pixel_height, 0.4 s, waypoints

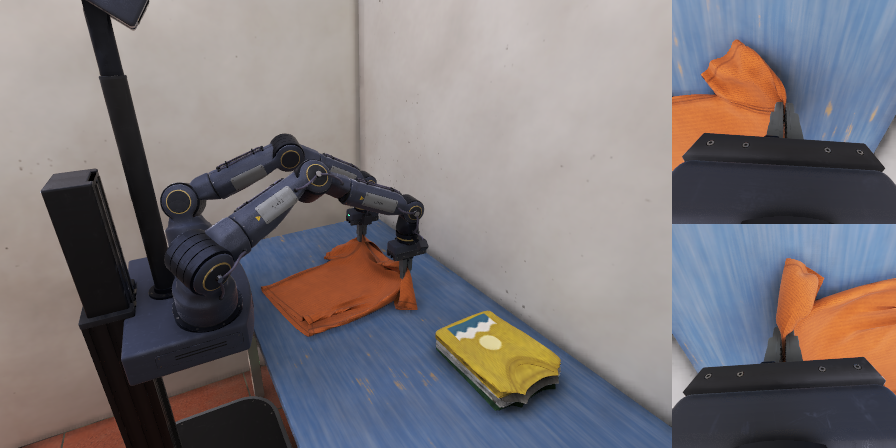R 191 661 1046, -2 100 -1, -91 -2 -41, 4. L 69 662 1315, -6 100 6, 91 3 41, 2. Base. Camera 731, -2 42 91, 100 4 0

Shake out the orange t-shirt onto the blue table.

R407283034495501510502 L363245031490501507498 B500500500
